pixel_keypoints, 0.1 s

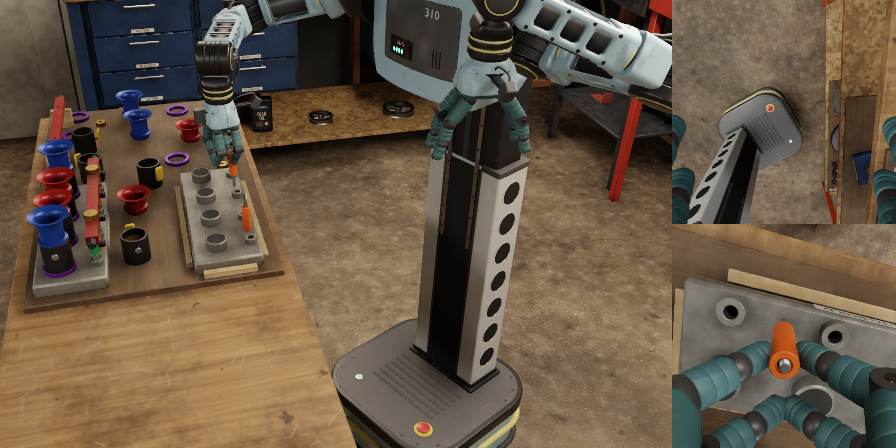R -237 -138 1577, 0 84 54, 49 47 -74, 8, tips 19 -12 129, 19 12 129, -19 5 127, -19 -5 128. L 209 -120 1099, -1 84 54, -98 9 -16, 112, tips 19 66 131, 19 -66 131, -19 -66 131, -19 66 131. Base. Camera 1702, 1 -84 -54

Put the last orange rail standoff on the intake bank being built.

R384340509387414507390419511t500520490i500468480m500475483r500525483 L649261500597382500682372500 B500500500
